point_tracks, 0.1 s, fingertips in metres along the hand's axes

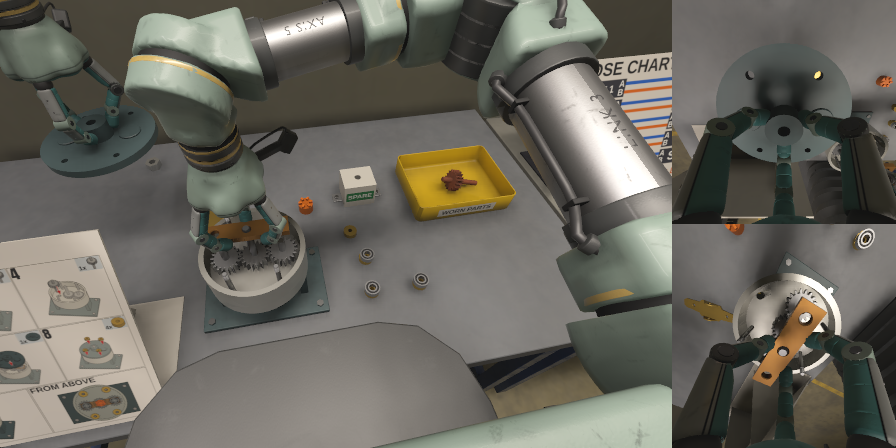R -130 6 474, -2 55 84, 18 82 -54, 41, tips 0 -20 147, 27 18 146, -27 19 146. L -373 -149 503, 0 61 79, 76 -52 40, 33, tips 0 25 145, 22 -12 146, -20 -12 146. Camera 568, 0 -61 -79
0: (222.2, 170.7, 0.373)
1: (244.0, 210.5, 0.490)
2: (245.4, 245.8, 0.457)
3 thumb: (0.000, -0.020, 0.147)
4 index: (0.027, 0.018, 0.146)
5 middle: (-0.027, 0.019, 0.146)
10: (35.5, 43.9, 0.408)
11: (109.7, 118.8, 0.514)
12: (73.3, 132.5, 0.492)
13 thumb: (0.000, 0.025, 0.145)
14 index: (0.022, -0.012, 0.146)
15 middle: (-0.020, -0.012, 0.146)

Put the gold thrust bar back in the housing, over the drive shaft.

0: (223.9, 175.4, 0.378)
1: (245.3, 217.7, 0.491)
2: (246.3, 244.0, 0.466)
3 thumb: (0.000, -0.006, 0.141)
4 index: (0.029, 0.011, 0.145)
5 middle: (-0.030, 0.011, 0.145)
10: (34.4, 41.9, 0.406)
11: (104.2, 119.4, 0.509)
12: (77.7, 129.3, 0.493)
13 thumb: (0.002, -0.003, 0.130)
14 index: (-0.013, 0.011, 0.118)
15 middle: (0.008, 0.003, 0.127)
